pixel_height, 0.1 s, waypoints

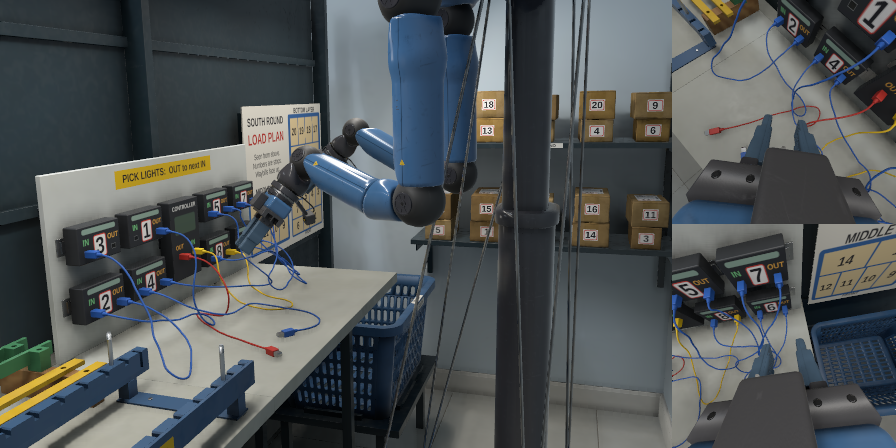R -96 247 1846, -67 71 23, 33 0 94, 34. L -205 305 1387, -62 76 -20, -31 0 95, 34. Base. Camera 495, 0 19 98, 100 3 0

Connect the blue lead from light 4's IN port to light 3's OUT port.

R303188248499500499500 L266270135500485499500 B500500500
